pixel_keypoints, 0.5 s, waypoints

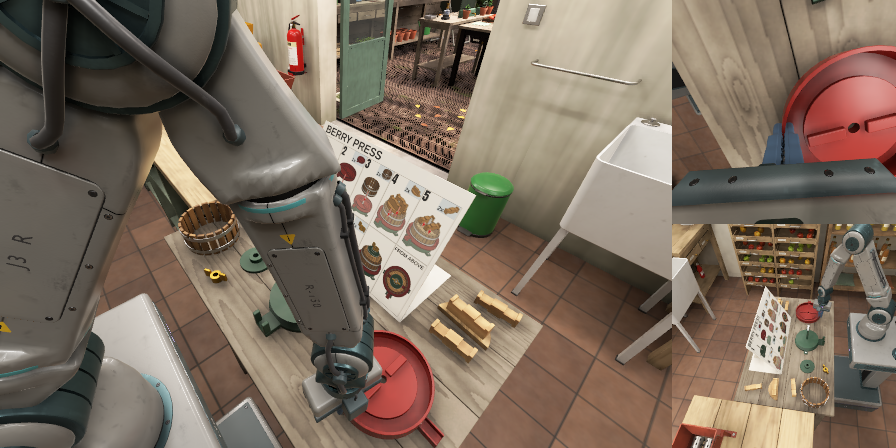R 10 305 507, 0 74 67, 87 -33 36, 2. Base. Camera 582, 0 -74 -67

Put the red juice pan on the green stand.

R506713473500762479509754475 B500500500
